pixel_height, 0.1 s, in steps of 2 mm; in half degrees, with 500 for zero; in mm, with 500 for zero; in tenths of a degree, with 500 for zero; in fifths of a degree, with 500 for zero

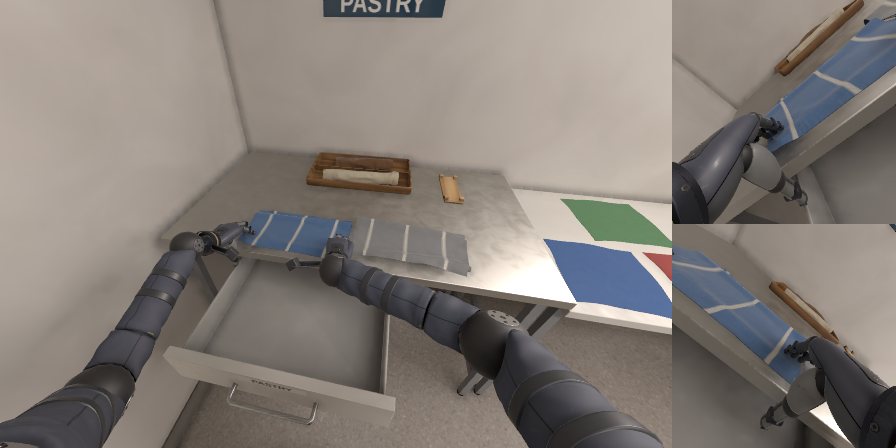R -6 595 535, 2 95 32, 6 -32 94, 96, tips 15 -10 124, 21 105 124, 4 107 125, -13 105 122, -28 104 103. L -298 595 595, 9 95 31, -27 32 -91, 96, tips 15 10 124, 21 -105 125, 4 -107 125, -12 -105 121, -27 -100 105. Base. Head 11 40. Camera 1451, 0 64 77, 100 0 0

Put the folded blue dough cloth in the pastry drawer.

R332264426498500500500t500500500i499499500m500493501r500500500l500500500 L241250426498500500500t500499501i500501500m500506501r500500500l499497498 B500500500 E500500
